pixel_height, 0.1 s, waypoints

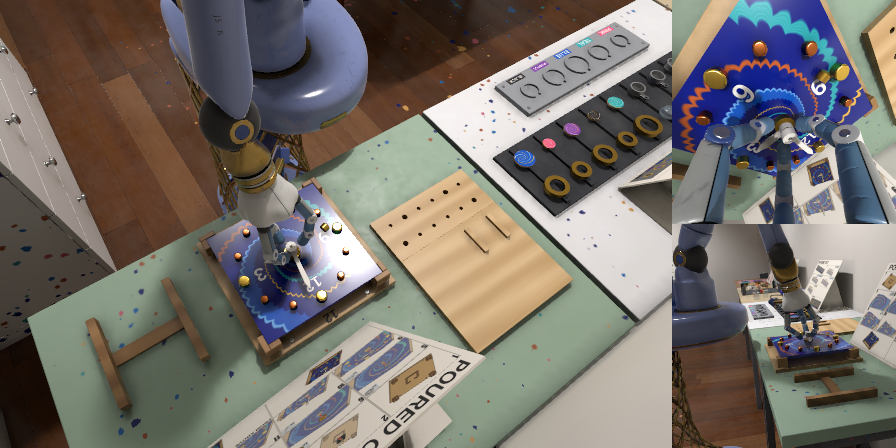R -74 642 337, 21 96 -18, 72 -28 -63, 30, tips 0 -21 146, 20 12 146, -21 12 147. Base. Camera 715, 1 86 50, 100 -1 0

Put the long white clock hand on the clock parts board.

R287242074512500514501t500499500i500499500m500500500 B500500500
